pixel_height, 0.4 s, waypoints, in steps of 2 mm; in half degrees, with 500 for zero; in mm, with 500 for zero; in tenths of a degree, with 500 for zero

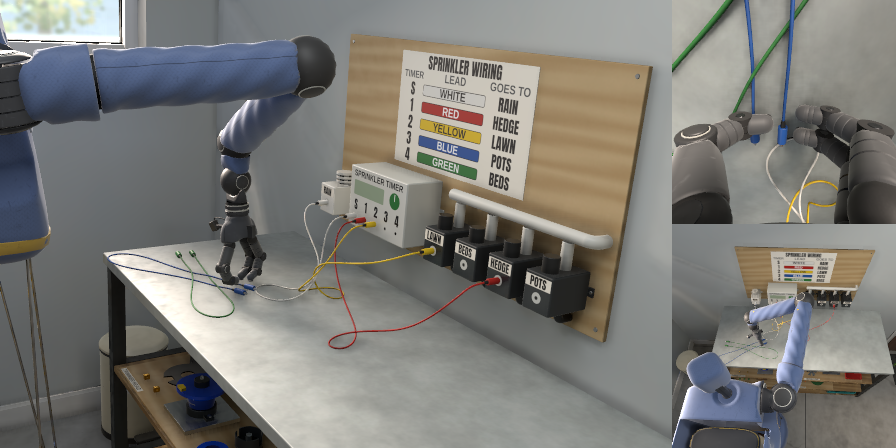R -204 688 1837, 8 100 -4, 51 0 86, 24, tips 0 -24 158, 15 22 160, -15 23 160. Base. Camera 1583, 2 27 96, 100 -6 0

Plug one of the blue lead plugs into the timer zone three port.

R244287441500500500491t500506500i500496500m500496500 B500500500
